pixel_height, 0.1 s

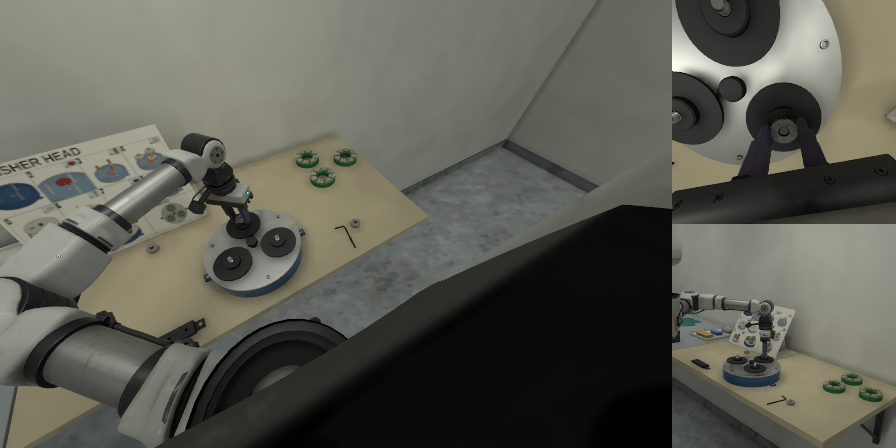R -279 504 414, 0 100 1, -99 0 16, 30. Base. Camera 602, 0 79 61, 100 0 0

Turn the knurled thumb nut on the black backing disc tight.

R239217097500499500510 B500500500
